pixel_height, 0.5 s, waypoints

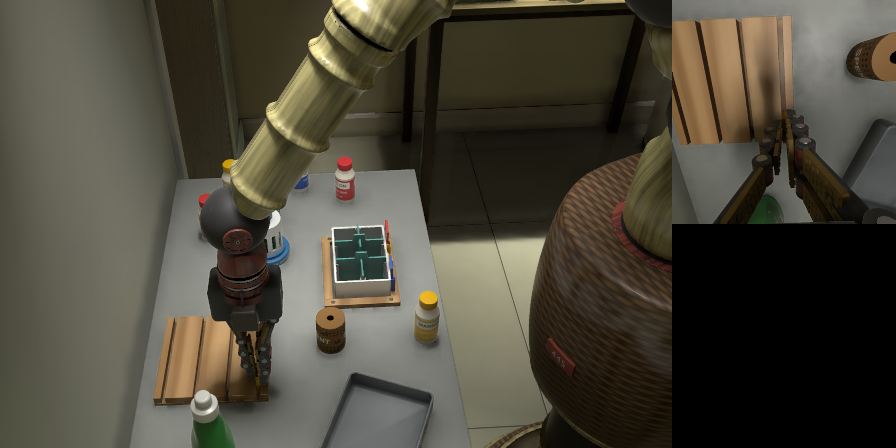R -131 866 677, 0 100 0, 100 0 3, 3. Base. Camera 914, -1 66 75, 100 2 0

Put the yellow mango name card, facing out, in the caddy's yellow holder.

R263331102500500500497 B500500500
